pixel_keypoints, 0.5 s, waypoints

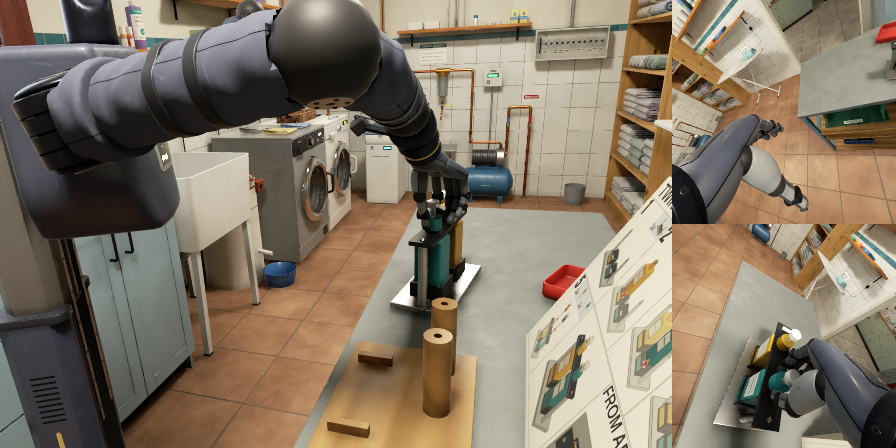R 169 -10 834, 6 95 31, 66 -27 70, 25, tips 15 26 124, 21 66 126, 4 66 125, -13 60 121, -27 62 110. L -97 -340 1249, 5 94 32, -98 11 -18, 96, tips 15 12 123, 21 -106 124, 4 -106 125, -13 -107 122, -28 -104 102. Base. Camera 425, -5 -94 -32

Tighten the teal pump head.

R597388501587490521605489481t501512497i500493498m500497499r500500500l500500500 L459233500 B500500500
